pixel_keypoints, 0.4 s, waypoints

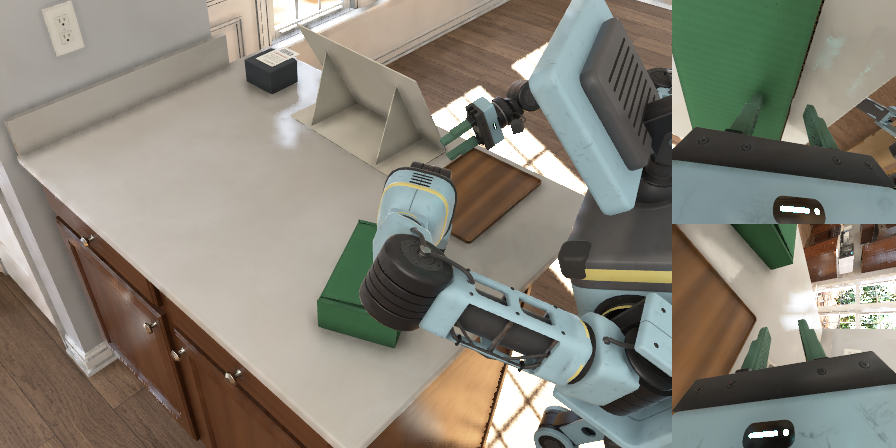R 256 -173 1426, -83 56 3, -41 -57 -71, 40. L 144 86 1217, -6 73 68, 94 27 -22, 58. Base. Camera 969, 0 -75 -66

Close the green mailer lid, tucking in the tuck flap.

R656340501615396501608371500 L576480469594559468550543473 B500500500
